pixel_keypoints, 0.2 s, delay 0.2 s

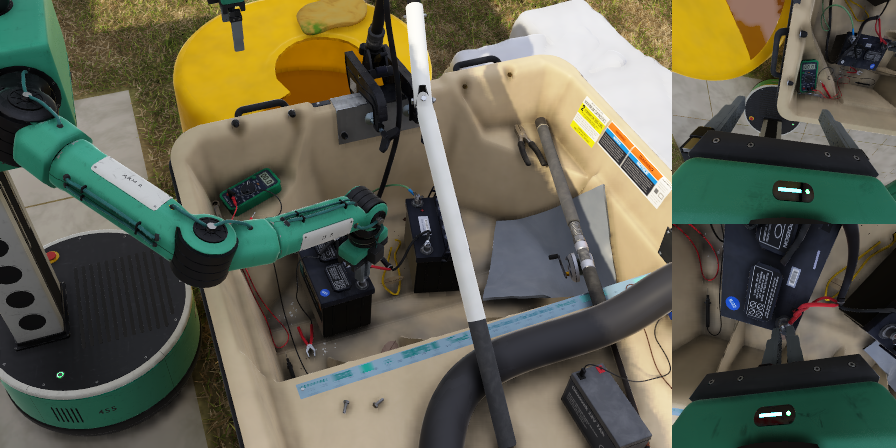R 58 109 1605, 1 67 74, 66 -56 50, 9. L -221 -415 1557, 1 68 73, 31 69 -65, 110. Camera 1436, -1 -68 -73

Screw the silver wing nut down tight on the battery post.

R526522504518579506532571502 L391138500
